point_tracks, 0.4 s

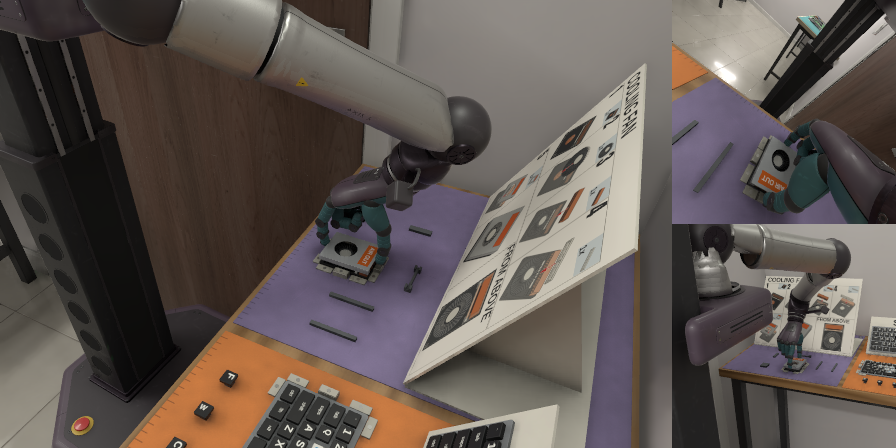R 23 33 732, -3 79 61, -90 -29 33, 49, tips 15 3 124, 15 90 125, 7 44 70, -10 41 61, -21 40 56. Base. Camera 498, 2 -79 -61
0: (355.3, 175.1, 0.659)
1: (373.3, 253.2, 0.721)
2: (329.4, 238.7, 0.744)
3: (0.015, 0.003, 0.124)
4: (0.015, 0.090, 0.125)
5: (0.007, 0.044, 0.070)
6: (-0.010, 0.041, 0.061)
7: (-0.021, 0.040, 0.056)
base: (0.000, 0.000, 0.000)

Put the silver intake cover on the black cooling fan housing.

0: (355.2, 177.4, 0.661)
1: (368.4, 253.5, 0.725)
2: (334.0, 242.0, 0.743)
3: (0.015, 0.005, 0.124)
4: (0.015, 0.088, 0.125)
6: (-0.010, 0.040, 0.062)
7: (-0.021, 0.040, 0.055)
